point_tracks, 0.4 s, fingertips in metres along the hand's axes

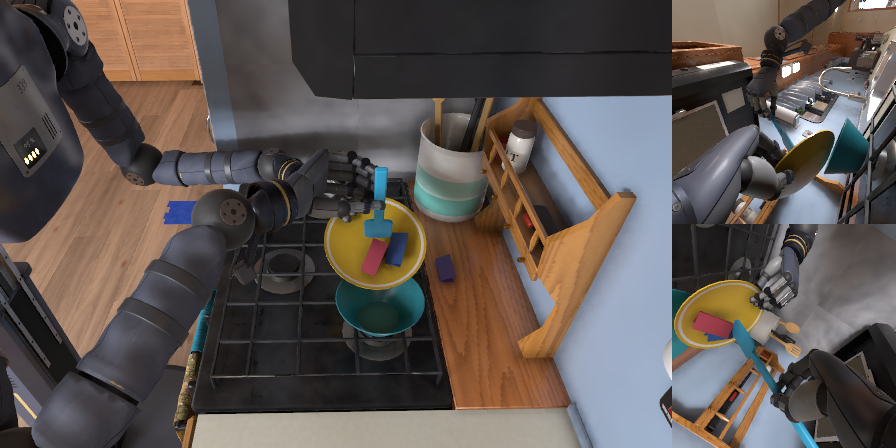R 55 -37 677, 99 10 12, -3 -62 79, 1, tips 20 39 124, 21 58 126, 5 51 123, -12 47 120, -27 50 109. L 18 -14 874, 80 59 -13, 2 18 98, 0, tips 15 -40 123, 19 -54 125, 3 -53 125, -12 -54 122, -27 -51 109. Camera 711, 0 -75 -66
0: (289.1, 187.1, 0.662)
1: (375.0, 201.0, 0.669)
2: (373.6, 192.6, 0.685)
3 thumb: (0.020, 0.039, 0.124)
4 index: (0.021, 0.058, 0.126)
5 middle: (0.005, 0.051, 0.123)
6 ring: (-0.012, 0.047, 0.120)
7 little: (-0.027, 0.050, 0.109)
10: (292.6, 177.2, 0.889)
11: (344.7, 216.3, 0.883)
12: (344.7, 214.1, 0.864)
13 thumb: (0.015, -0.040, 0.123)
14 index: (0.019, -0.054, 0.125)
15 middle: (0.003, -0.053, 0.125)
16 ring: (-0.012, -0.054, 0.122)
17 little: (-0.027, -0.051, 0.109)

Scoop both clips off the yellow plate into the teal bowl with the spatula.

0: (289.2, 187.4, 0.660)
1: (375.3, 201.5, 0.666)
2: (374.0, 193.4, 0.682)
3 thumb: (0.012, 0.070, 0.108)
4 index: (0.020, 0.032, 0.114)
5 middle: (0.005, 0.050, 0.123)
10: (292.3, 176.8, 0.889)
11: (344.6, 215.6, 0.883)
12: (344.6, 213.4, 0.864)
13 thumb: (0.011, -0.068, 0.109)
14 index: (0.019, -0.034, 0.115)
15 middle: (0.005, -0.042, 0.118)
16 ring: (-0.012, -0.047, 0.117)
